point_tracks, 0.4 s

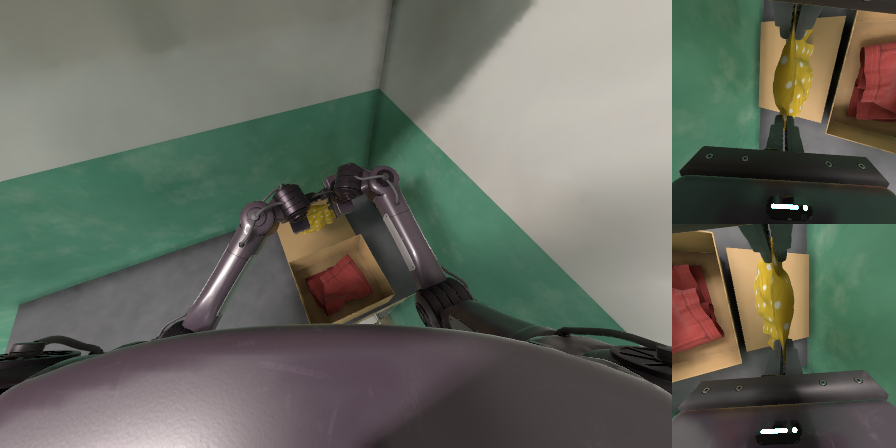R -17 -62 726, -23 18 96, -38 -92 8, 4. L -121 -21 699, -11 12 99, 38 92 -7, 3. Base. Head 0 58. Camera 856, 0 -53 -85
0: (339.2, 192.4, 0.611)
1: (331.3, 207.2, 0.725)
2: (328.5, 200.5, 0.727)
10: (293.6, 209.3, 0.581)
11: (297.7, 219.8, 0.698)
12: (295.0, 212.9, 0.700)
base: (0.000, 0.000, 0.000)
head: (0.000, 1.013)

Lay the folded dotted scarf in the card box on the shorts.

0: (337.8, 192.3, 0.612)
1: (330.1, 206.7, 0.725)
2: (327.7, 200.8, 0.727)
10: (292.0, 209.3, 0.581)
11: (296.4, 219.5, 0.699)
12: (293.9, 213.2, 0.701)
base: (0.001, -0.003, -0.019)
